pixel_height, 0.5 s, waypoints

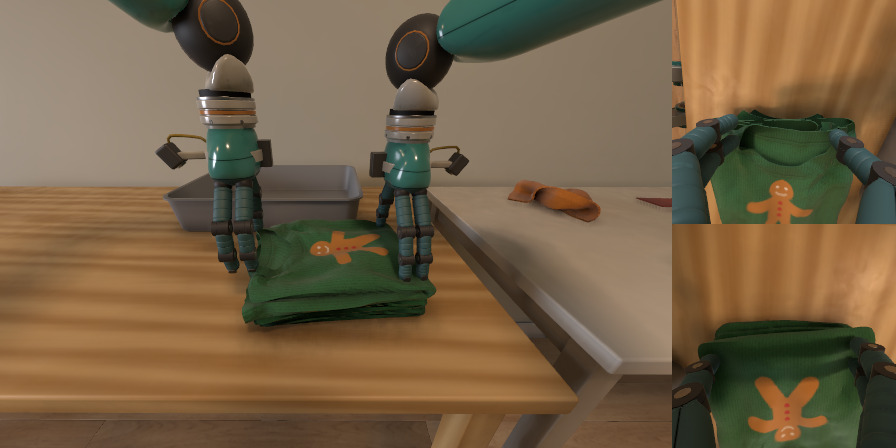R 91 182 318, 0 100 1, 12 1 -99, 126, tips 0 -75 145, 12 74 146, -12 74 146. L -121 164 293, -1 100 0, -12 0 99, 91, tips 0 55 145, 12 -54 146, -12 -54 147. Base. Head 0 26. Camera 251, 0 44 90, 100 0 0

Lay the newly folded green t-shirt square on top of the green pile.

R394241066t500500501i500500500m500500500 L252248068500500500501t500500500i500500500m500500500 B500500500
